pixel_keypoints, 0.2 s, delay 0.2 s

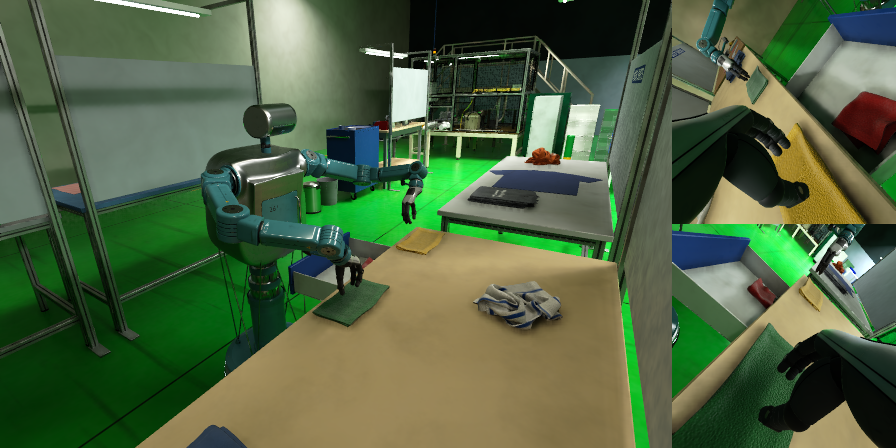R 39 195 1134, 3 94 34, 59 -29 75, 49, tips 15 15 124, 21 79 125, 4 79 125. L 331 -23 1600, 17 95 25, 57 -30 77, 49, tips 15 -14 124, 21 -79 125, 4 -79 125. Base. Camera 1435, -3 -94 -34

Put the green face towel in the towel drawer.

R512541505506601501519585509t500500500i500500500m500500500 L572451502578487502572494502t500500500i500500500m500500500 B500500500
